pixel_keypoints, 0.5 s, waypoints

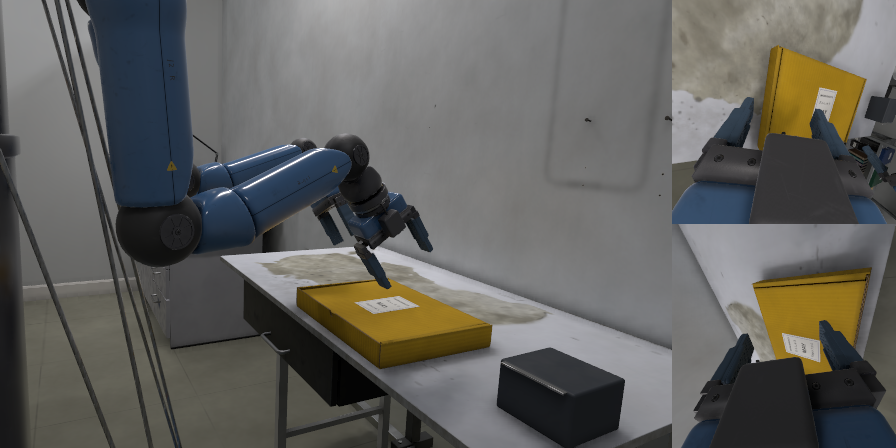R 121 68 882, 47 78 40, -75 60 -29, 94. L 22 25 1200, 46 89 -5, 44 -28 -86, 81. Base. Camera 1087, 4 -99 -15

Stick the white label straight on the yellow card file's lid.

R538476499590527498545586498 L485448500519504495497522504 B500500500
